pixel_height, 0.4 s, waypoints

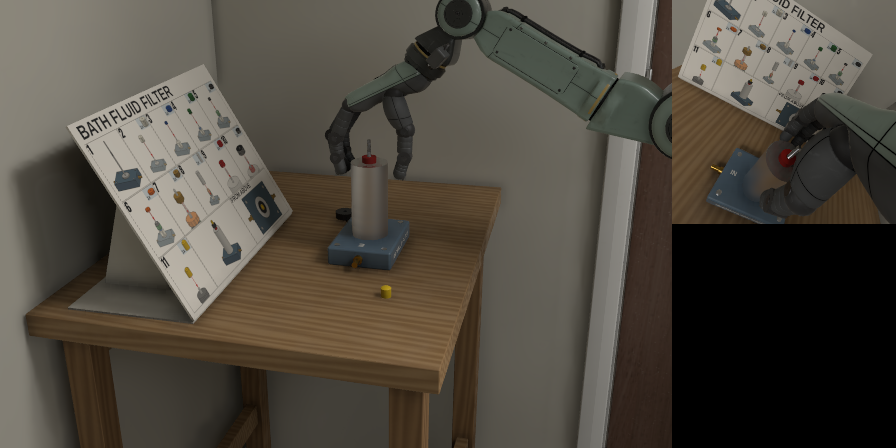R 44 379 1191, -6 99 -11, -94 -2 35, 73, tips 19 10 149, 27 102 150, 5 102 150, -16 102 145. Base. Camera 522, -1 37 93, 100 2 0

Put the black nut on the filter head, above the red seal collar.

R368135188500500500499t500499500i501499500m500501500r500500500 B500500500
